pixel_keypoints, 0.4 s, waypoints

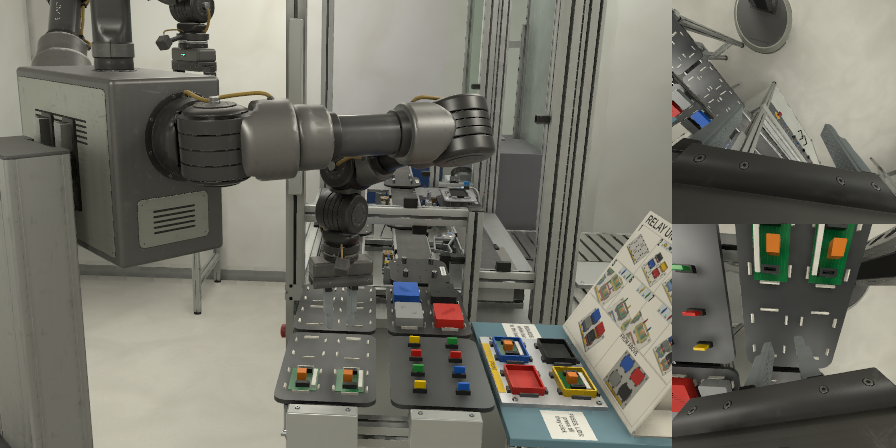R 7 179 1319, -2 96 26, -97 5 -23, 30. L -313 -266 1570, -2 96 26, -68 -21 71, 110. Base. Camera 598, 2 -96 -26

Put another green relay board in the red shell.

R504550500516640500490643500 L357237500 B500500471
